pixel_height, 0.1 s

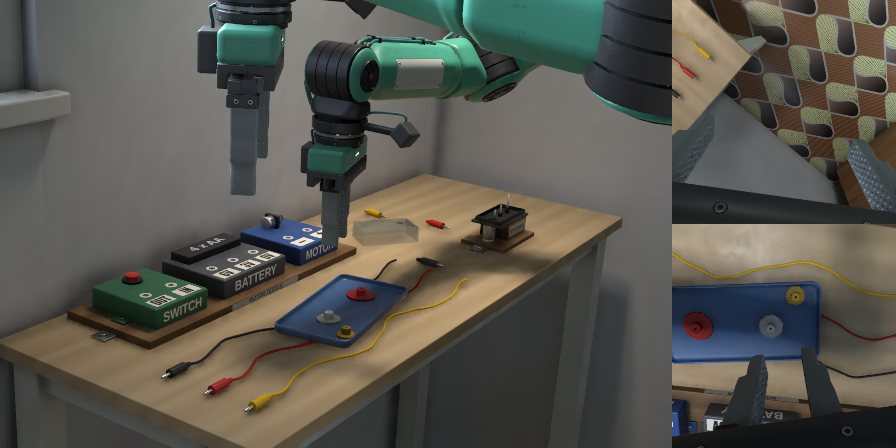R 20 435 1279, 1 100 0, -29 0 -96, 28. L -63 238 880, 0 100 0, -2 0 -100, 110. Base. Camera 572, 2 31 95, 100 -5 0

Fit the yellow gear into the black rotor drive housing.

R337261102500508501500 L249160334500500500500 B500500500
